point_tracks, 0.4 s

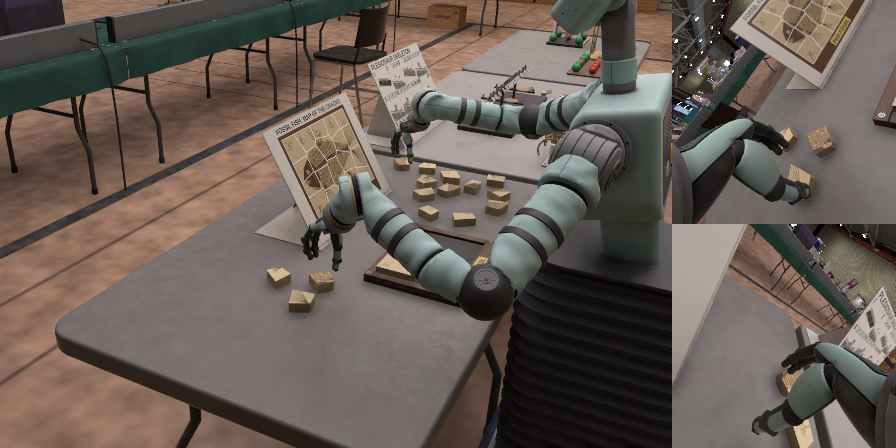R 194 -200 2019, -1 90 44, -45 -39 80, 70, tips 13 -2 104, 18 80 105, 3 81 105. L -23 70 1385, -3 90 44, 68 34 -65, 51, tips 13 -7 105, 18 -71 106, 3 -70 105. Base. Camera 771, 2 -90 -44
0: (403.7, 114.3, 1.967)
1: (409.7, 159.2, 1.983)
2: (393.4, 149.4, 2.055)
3: (0.013, -0.002, 0.104)
4: (0.018, 0.080, 0.105)
5: (0.003, 0.081, 0.105)
10: (324.4, 203.7, 1.332)
11: (335.3, 265.0, 1.362)
12: (311.7, 251.6, 1.409)
13: (0.013, -0.007, 0.105)
14: (0.018, -0.071, 0.106)
15: (0.003, -0.070, 0.105)
base: (0.000, 0.000, 0.000)

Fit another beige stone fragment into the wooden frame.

0: (403.2, 112.6, 2.047)
1: (407.1, 155.9, 2.062)
2: (394.3, 146.1, 2.137)
3: (0.013, -0.001, 0.104)
4: (0.018, 0.081, 0.105)
5: (0.003, 0.080, 0.105)
10: (324.4, 203.7, 1.332)
11: (335.4, 265.0, 1.362)
12: (311.6, 251.6, 1.409)
14: (0.018, -0.071, 0.105)
15: (0.003, -0.071, 0.105)
